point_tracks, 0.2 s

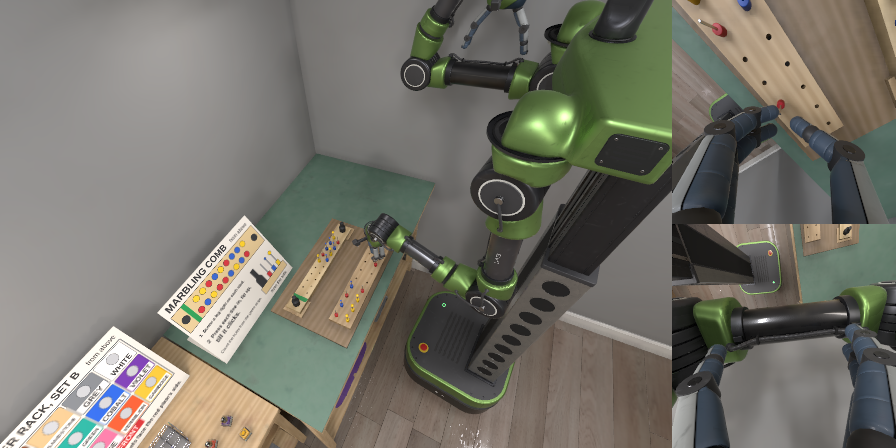R 423 -479 849, 10 65 76, -83 -37 42, 126, tips 0 -75 146, 12 74 147, -12 74 147. L 146 111 1203, 9 65 75, -34 -69 64, 12, tips 0 15 146, 12 -14 146, -12 -14 147. Base. Camera 1898, -9 -65 -76
0: (507.7, -10.3, 0.758)
1: (523.0, 47.4, 0.818)
2: (466.1, 40.2, 0.879)
3: (0.000, -0.075, 0.146)
4: (0.012, 0.074, 0.147)
5: (-0.012, 0.074, 0.147)
10: (373.5, 232.5, 1.112)
11: (371.7, 249.2, 1.213)
12: (375.2, 255.7, 1.192)
13: (0.000, 0.015, 0.146)
14: (0.012, -0.014, 0.146)
15: (-0.012, -0.014, 0.147)
base: (0.000, 0.000, 0.000)

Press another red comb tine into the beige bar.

0: (507.2, -10.3, 0.759)
1: (522.5, 47.5, 0.819)
2: (465.7, 40.3, 0.880)
10: (374.2, 233.4, 1.116)
11: (372.6, 250.1, 1.216)
12: (376.2, 256.4, 1.196)
15: (-0.012, -0.014, 0.146)
